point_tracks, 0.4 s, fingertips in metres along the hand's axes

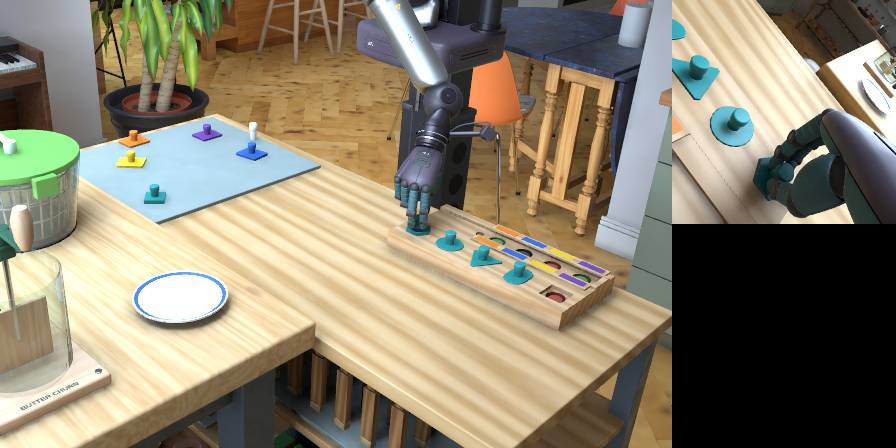R 162 -7 1541, -8 91 40, -39 35 -85, 8, tips 15 33 124, 23 55 126, 6 56 125, -10 42 56, -22 42 51. Base. Camera 751, 4 -89 -46
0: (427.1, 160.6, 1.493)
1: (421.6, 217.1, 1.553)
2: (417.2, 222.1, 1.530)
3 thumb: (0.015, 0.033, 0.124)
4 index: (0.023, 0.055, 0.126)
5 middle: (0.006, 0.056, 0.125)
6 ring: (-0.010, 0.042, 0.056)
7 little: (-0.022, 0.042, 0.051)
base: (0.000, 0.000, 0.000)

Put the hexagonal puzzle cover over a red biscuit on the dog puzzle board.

0: (426.2, 164.6, 1.485)
1: (420.8, 219.8, 1.550)
2: (417.6, 224.1, 1.533)
3 thumb: (0.015, 0.042, 0.121)
4 index: (0.023, 0.052, 0.125)
5 middle: (0.005, 0.047, 0.121)
6 ring: (-0.011, 0.042, 0.056)
7 little: (-0.021, 0.041, 0.051)
